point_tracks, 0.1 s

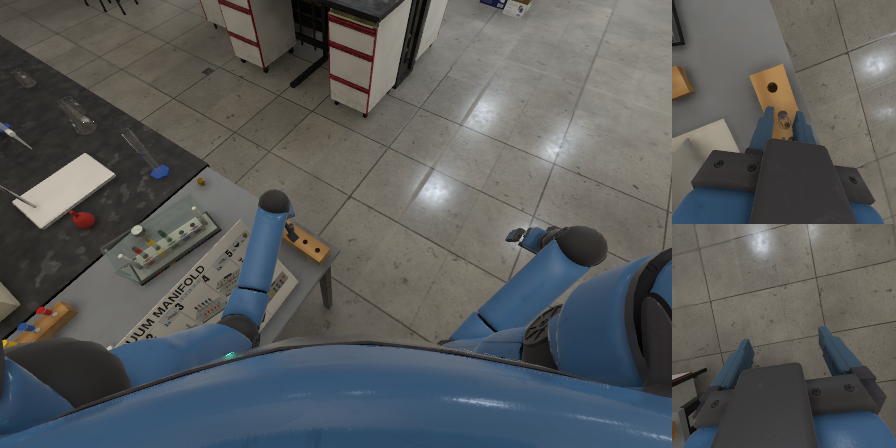R 507 60 720, 28 9 96, 82 50 -28, 94. L -190 -19 914, -16 14 98, 91 -37 20, 29. Base. Camera 885, 0 -48 -88
0: (551.6, 245.7, 0.605)
1: (508.1, 234.8, 0.736)
2: (552.6, 258.0, 0.704)
10: (275.7, 210.7, 0.796)
11: (284.6, 214.7, 0.918)
12: (270.4, 220.1, 0.909)
base: (0.000, 0.000, 0.000)

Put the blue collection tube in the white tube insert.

0: (551.6, 245.7, 0.606)
1: (508.1, 234.8, 0.736)
2: (552.6, 257.9, 0.704)
10: (275.7, 210.6, 0.796)
11: (280.8, 216.0, 0.916)
12: (274.2, 218.5, 0.911)
